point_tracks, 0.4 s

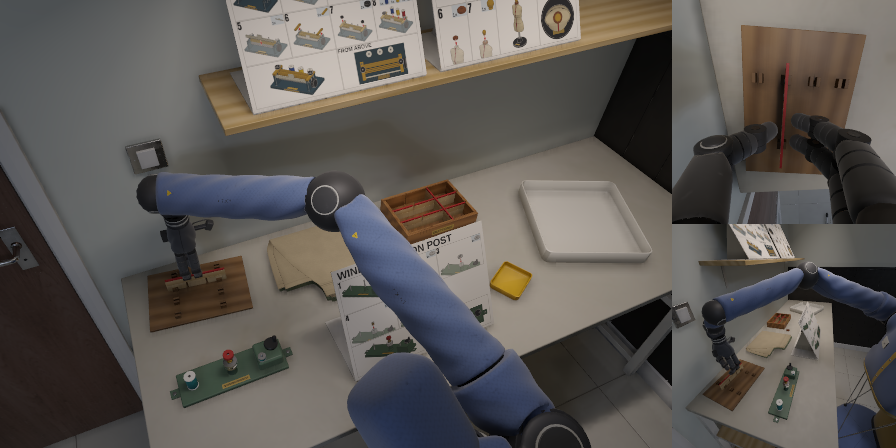R -403 120 1417, 0 71 71, 29 68 -67, 16, tips 0 -20 176, 15 18 178, -15 18 178. Base. Camera 1184, 0 -70 -71
0: (181.6, 236.3, 1.332)
1: (190.1, 261.2, 1.429)
2: (191.3, 270.6, 1.405)
3: (0.000, -0.020, 0.176)
4: (0.015, 0.018, 0.178)
5: (-0.015, 0.018, 0.178)
base: (0.000, 0.000, 0.000)

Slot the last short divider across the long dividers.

0: (182.3, 236.8, 1.334)
1: (190.7, 261.5, 1.431)
2: (192.0, 271.0, 1.407)
5: (-0.015, 0.019, 0.178)
